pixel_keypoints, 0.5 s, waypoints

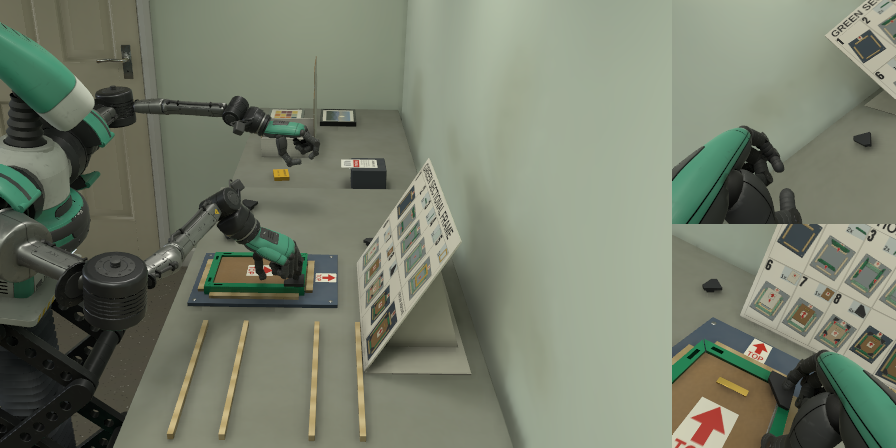R -119 107 1484, 0 77 63, 100 1 0, 36, tips 15 12 124, 15 81 125, 7 43 74, -10 40 66, -22 39 59. L -74 -157 1797, 45 83 33, -89 38 25, 10, tips 18 -29 106, 18 -65 108, 6 -44 74, -10 -41 66, -21 -39 60. Base. Camera 760, 2 -91 -41

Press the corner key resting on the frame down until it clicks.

R441515503432579502455580502t500500500i499500500m500500500r500500500l500501500 L449346500464412501477404500t500500500i500499500m500500500r500500499l500500500 B500500500
